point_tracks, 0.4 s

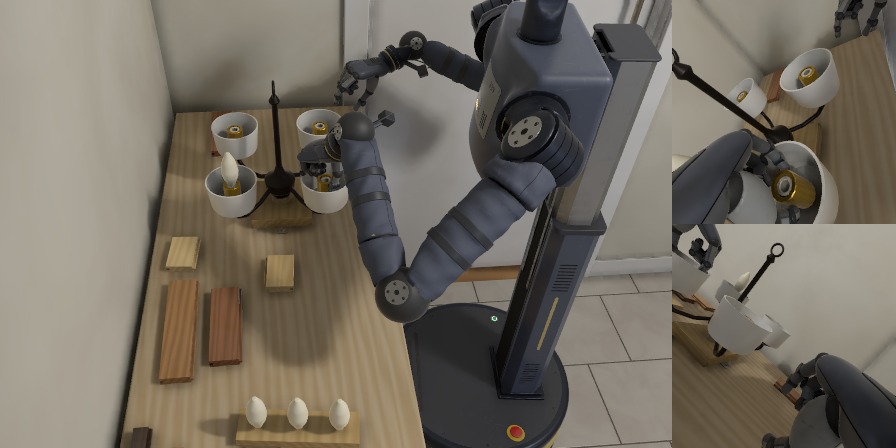R 29 -308 1668, -48 77 42, -77 -14 -63, 32, tips 15 14 124, 15 79 126, 6 44 74, -10 40 66, -21 39 60. L -22 -90 1391, 0 72 69, 65 53 -55, 22, tips 10 -21 124, 19 -73 125, 7 -45 70, -10 -42 61, -21 -41 56. Base. Camera 1894, 0 -72 -69
0: (370.0, 61.0, 1.617)
1: (353.8, 104.6, 1.684)
2: (338.4, 99.5, 1.652)
3: (0.015, 0.014, 0.124)
4: (0.015, 0.079, 0.126)
5: (0.006, 0.044, 0.074)
6: (-0.010, 0.040, 0.066)
7: (-0.021, 0.039, 0.060)
10: (324.0, 134.5, 1.307)
11: (330.9, 185.4, 1.379)
12: (318.2, 175.6, 1.402)
13: (0.010, -0.021, 0.124)
14: (0.019, -0.073, 0.125)
15: (0.007, -0.045, 0.070)
16: (-0.010, -0.042, 0.061)
17: (-0.021, -0.041, 0.056)
base: (0.000, 0.000, 0.000)

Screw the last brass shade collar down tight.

4: (0.015, 0.079, 0.125)
5: (0.006, 0.044, 0.075)
7: (-0.021, 0.040, 0.060)
10: (323.9, 134.5, 1.307)
11: (327.9, 183.2, 1.384)
12: (321.0, 177.8, 1.397)
13: (0.014, -0.044, 0.119)
14: (0.018, -0.050, 0.120)
17: (-0.022, -0.041, 0.056)
